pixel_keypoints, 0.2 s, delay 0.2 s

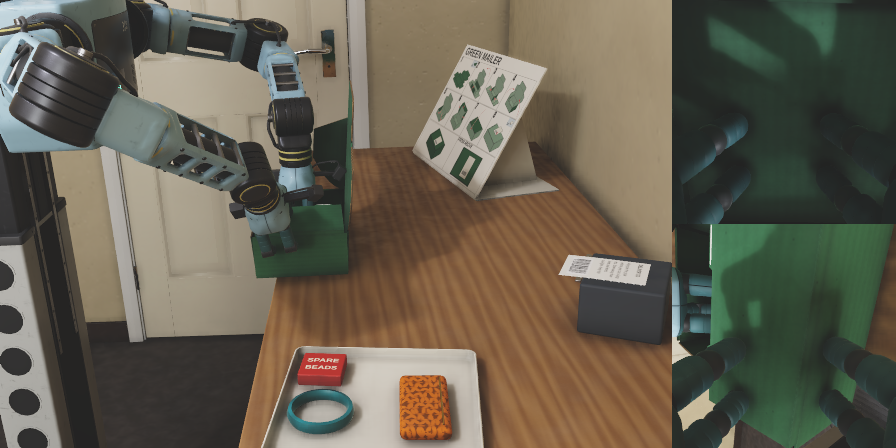R -93 9 1299, 13 36 92, 17 91 -38, 44, tips 19 -30 131, 19 30 131, -19 30 131, -19 -30 131. L -67 15 1471, 5 94 34, 2 34 -94, 41, tips 19 28 131, 19 -29 131, -19 -29 131, -19 29 131. Base. Camera 534, -5 -94 -34

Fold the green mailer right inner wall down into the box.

R430450531446502518449541507t500500500i500499500m500500500r500500500 L460427503463526506464510502t501503501i500503500m500501500r500495501 B500500500
